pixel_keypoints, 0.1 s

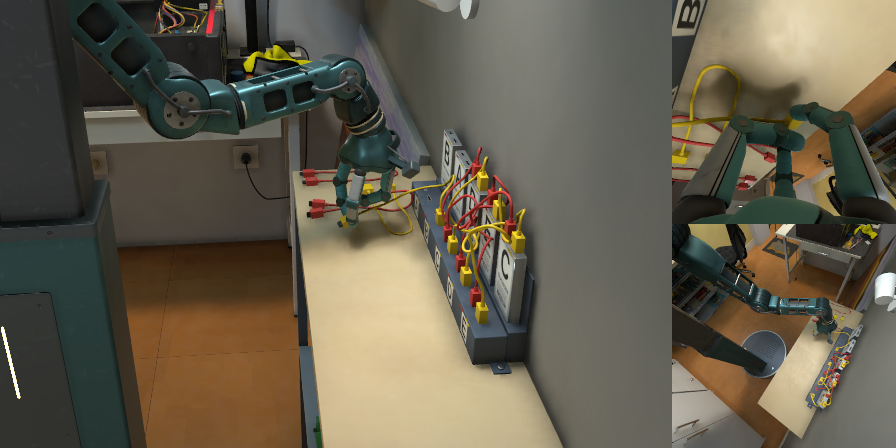R 34 -14 1380, -17 89 42, -96 -4 -28, 17, tips 0 15 119, 15 9 151, -15 9 151. Base. Camera 688, 0 -88 -48

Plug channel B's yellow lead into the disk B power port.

R526353491530456491517457495t500500500i479487487m522487486 B500500500
